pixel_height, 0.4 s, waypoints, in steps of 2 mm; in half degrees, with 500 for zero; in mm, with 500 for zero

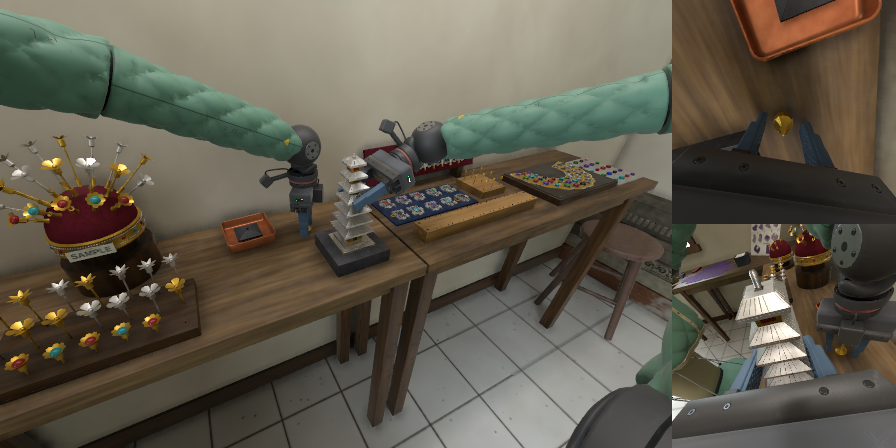R 32 289 535, -82 42 -39, -43 0 90, 53. L -76 417 617, 0 100 0, 7 0 100, 46. Camera 1237, 0 55 83, 100 0 0

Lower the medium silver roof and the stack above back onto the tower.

R351196474500500499490 L305226408500500500500
